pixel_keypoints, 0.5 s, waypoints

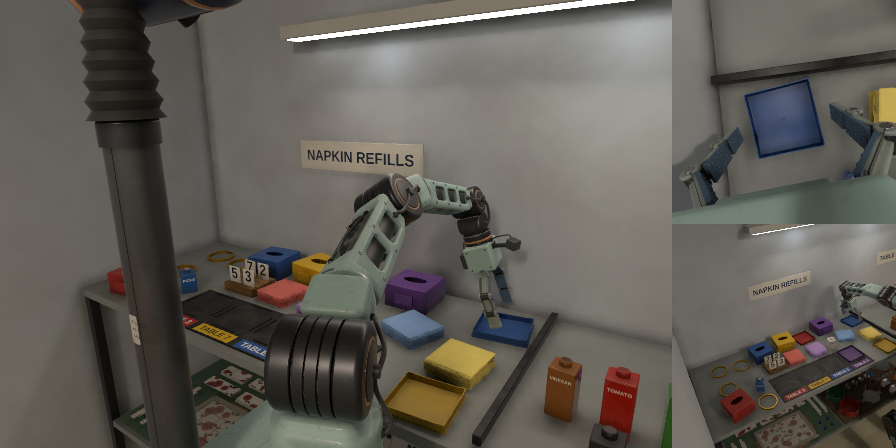R 395 214 1118, 33 94 8, -48 24 -84, 138. Base. Camera 562, -3 -96 -27

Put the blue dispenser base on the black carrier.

R650578506671627506659669507
